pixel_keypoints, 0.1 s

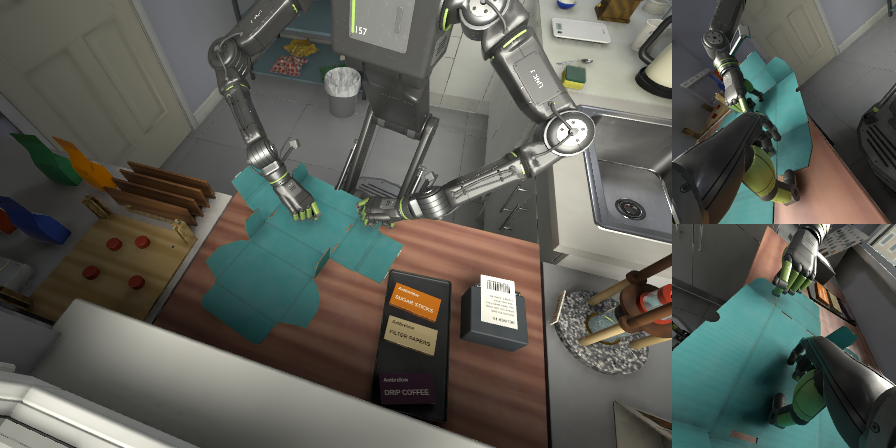R -97 -29 946, 1 57 82, 79 50 -35, 30, tips 16 16 107, 16 77 107, 6 44 74, -10 40 66, -22 39 60. L 108 -9 926, -17 49 85, 91 40 -6, 31, tips 16 -15 107, 16 -77 107, 6 -44 74, -10 -40 66, -21 -39 60. Base. Camera 770, -1 -55 -83

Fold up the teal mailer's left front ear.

R463449515460480515474494511t496497502i500500501m500500500r500500501l500501500 L547458496540496498528488496t500498500i500500500m499500500r500500501l500500500 B500500500
